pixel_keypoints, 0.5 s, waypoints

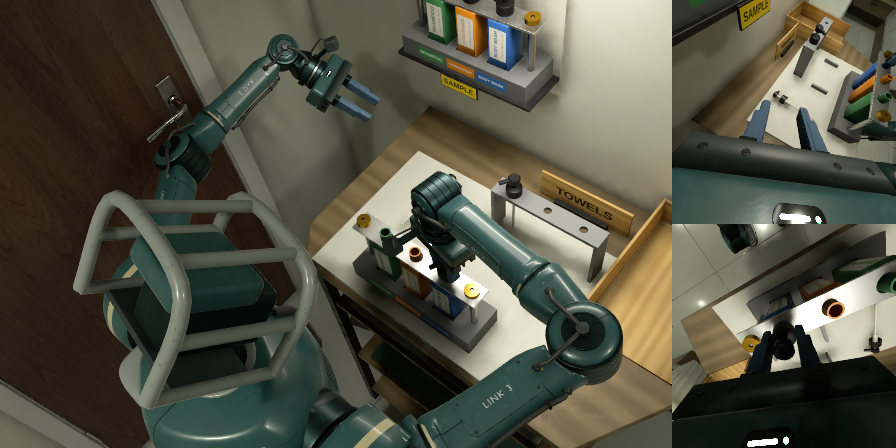R 192 76 1160, 20 56 80, -55 -62 57, 31. L 68 -240 1372, 85 50 14, -39 79 -47, 38. Base. Camera 1203, -20 -57 -80

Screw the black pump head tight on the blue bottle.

R603507500620569504597558495 L482279500 B500500500
